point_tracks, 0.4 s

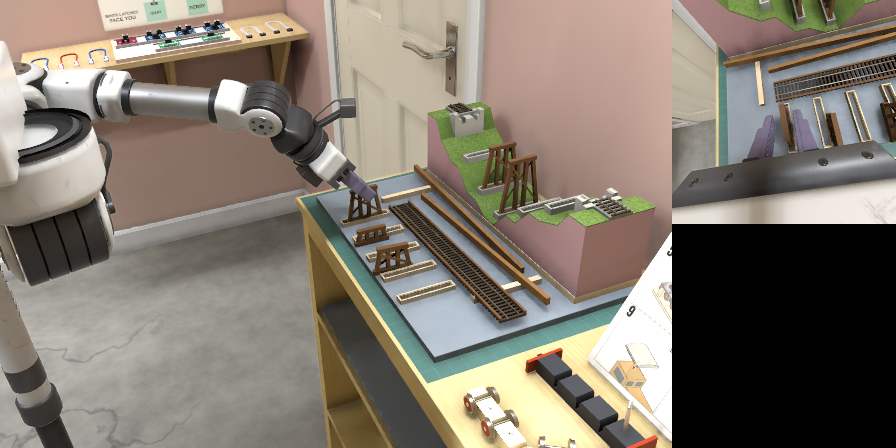R 44 -58 1091, 66 49 57, 36 46 -81, 26. Camera 589, -7 -85 -52
0: (312.8, 147.5, 1.022)
1: (356.4, 182.4, 1.109)
2: (367.3, 193.9, 1.072)

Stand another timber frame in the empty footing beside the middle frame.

0: (312.7, 147.4, 1.022)
1: (358.6, 184.6, 1.101)
2: (365.0, 191.3, 1.080)
